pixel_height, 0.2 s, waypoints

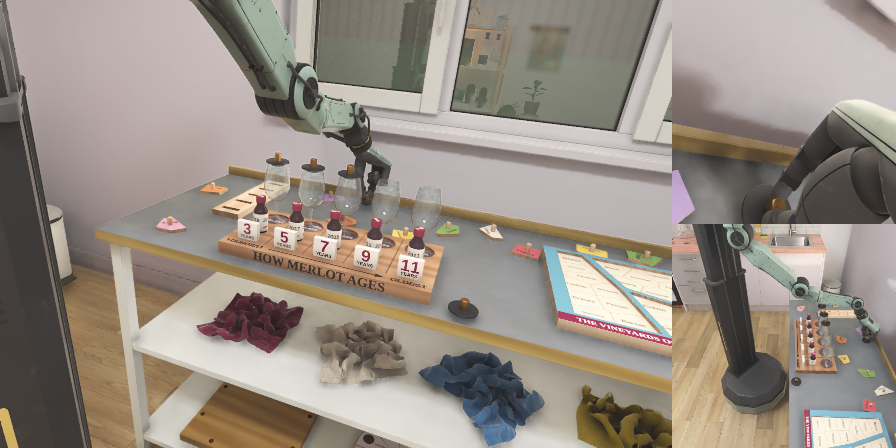R 128 389 1220, 0 100 0, 76 0 65, 2, tips 19 39 148, 22 69 150, 8 52 82, -13 49 73. Base. Camera 436, 3 38 93, 100 -8 0

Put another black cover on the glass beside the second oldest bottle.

R367183075500500500498t502512496i502488496m500500497r500501498 B500500500
